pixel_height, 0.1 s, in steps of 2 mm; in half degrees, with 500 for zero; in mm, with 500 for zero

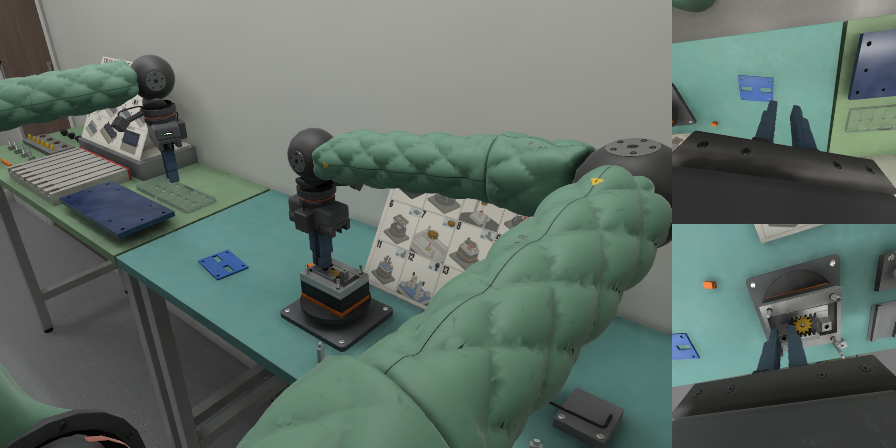R -53 520 864, 1 100 0, 72 0 -69, 11. L -379 424 1088, 0 100 -1, -47 1 88, 20. Camera 1487, -2 46 89, 100 5 0

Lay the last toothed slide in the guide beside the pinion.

R321259482500500500489 L171173531
